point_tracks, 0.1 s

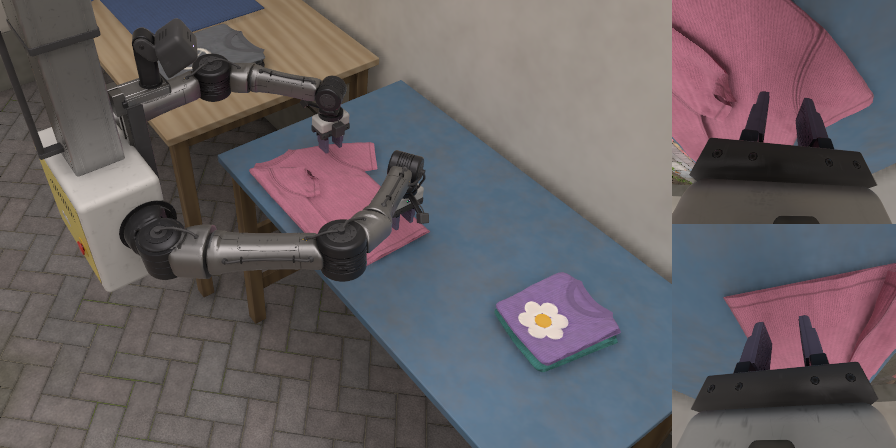R 165 -13 1798, -1 70 71, -82 40 -41, 36. L -16 -229 2007, -2 70 71, 82 -40 41, 36. Camera 1347, 1 -70 -71
0: (402.9, 183.3, 1.712)
1: (407.7, 213.6, 1.810)
2: (390.6, 222.4, 1.787)
10: (329.9, 108.6, 1.922)
11: (337.4, 139.4, 2.019)
12: (321.3, 146.3, 1.996)

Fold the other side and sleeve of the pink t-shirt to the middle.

0: (402.8, 185.4, 1.717)
1: (407.7, 215.4, 1.814)
2: (390.6, 224.2, 1.791)
10: (330.0, 110.7, 1.926)
11: (337.5, 141.3, 2.024)
12: (321.5, 148.2, 2.001)
